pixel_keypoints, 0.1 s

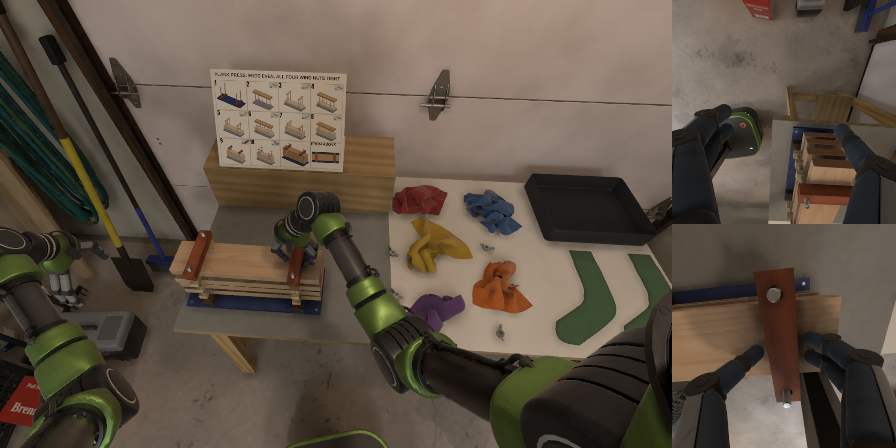R -109 95 909, 0 60 80, 100 6 -4, 44, tips 0 -31 146, 12 30 147, -12 30 147. L -607 133 812, 0 61 79, 8 -79 61, 112, tips 0 66 145, 12 -64 146, -12 -64 147. Base. Camera 977, 0 -61 -79

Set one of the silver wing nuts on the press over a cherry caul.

R453498462446537466472539466t500499500i500500500m500501500 L223539500268547497241614503t500500500i500500500m500500500 B500500500
